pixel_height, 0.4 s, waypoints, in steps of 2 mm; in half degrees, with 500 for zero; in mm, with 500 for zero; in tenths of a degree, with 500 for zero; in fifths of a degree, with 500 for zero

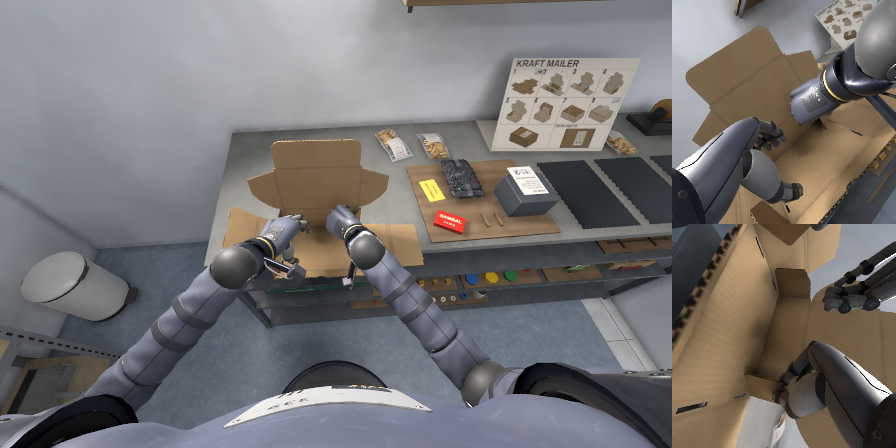R 37 614 424, 36 64 68, -89 0 46, 0, tips 15 32 123, 18 43 123, 6 45 63, -10 43 56, -22 42 51. L -88 568 322, 21 95 21, -27 26 -93, 66, tips 15 -7 125, 21 -87 125, 4 -88 125, -12 -89 122, -28 -91 109. Base. Head -4 56. Camera 1500, 0 83 56, 100 0 0

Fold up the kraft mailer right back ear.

R348220442t505536483i506473482m500500500r500499501l501500501 L299243466499500500501t500501500i500500499m500500500r500500500l500500499 B500500500 E500500
